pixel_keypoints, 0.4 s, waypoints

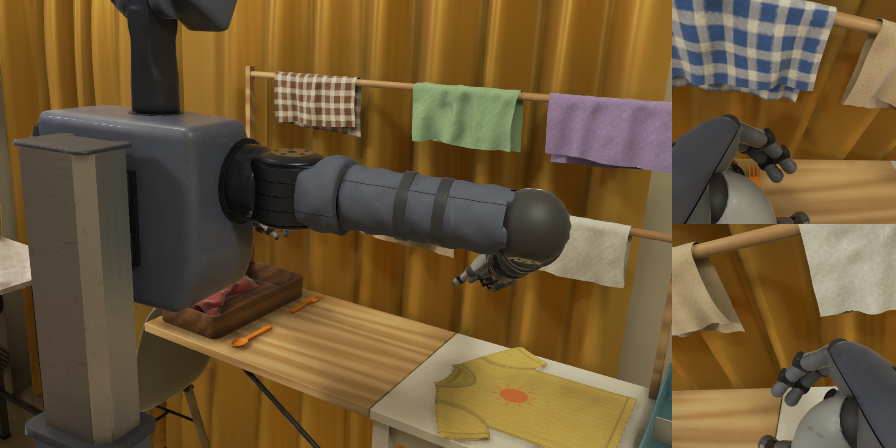R 261 108 1326, -59 45 67, 68 -18 71, 34, tips 15 23 125, 24 71 125, 6 71 125, -10 40 66, -22 39 60. L -133 19 1567, 66 74 -14, -42 21 -88, 34, tips 15 -22 124, 23 -71 125, 6 -71 125, -10 -40 66, -21 -39 60. Base. Camera 680, 4 -96 -28

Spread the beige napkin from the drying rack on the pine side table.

R662531508617547535638544522t500500500i500500500m500500500r500500500l500500500 L422455490465496506467486512t500500500m500500500r500500500l500500500 B500500500
